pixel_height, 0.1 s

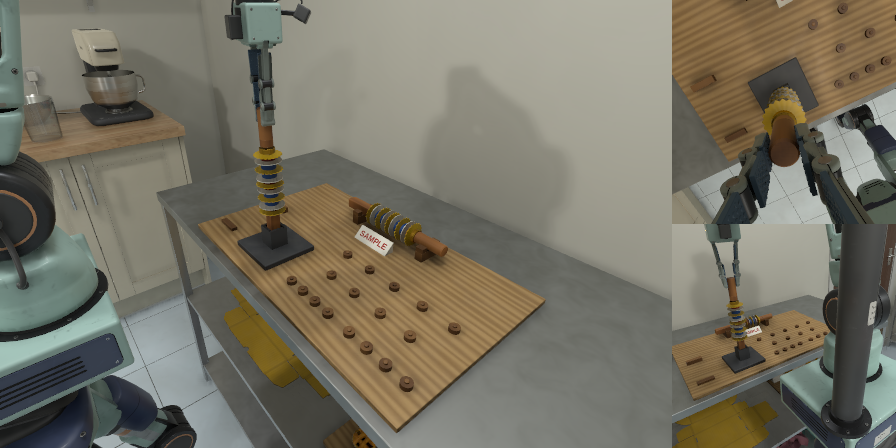R -137 185 744, 0 100 0, 45 0 -89, 25. Base. Camera 510, 0 50 86, 100 -1 0

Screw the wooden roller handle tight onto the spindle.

R263111325500505500493 B500500500
